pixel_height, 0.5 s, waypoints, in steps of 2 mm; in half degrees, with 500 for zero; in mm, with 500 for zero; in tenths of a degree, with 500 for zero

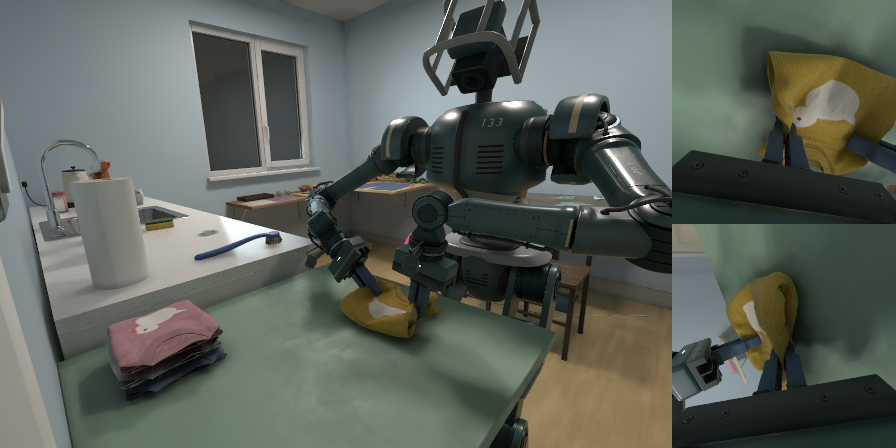R 70 315 668, 54 63 -56, -44 77 45, 8. L 145 320 593, -11 99 11, -69 -16 71, 5. Base. Camera 1182, -1 23 97, 100 5 0

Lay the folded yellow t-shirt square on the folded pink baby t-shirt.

R373289437499500499499 L417305436517501516495 B500500500
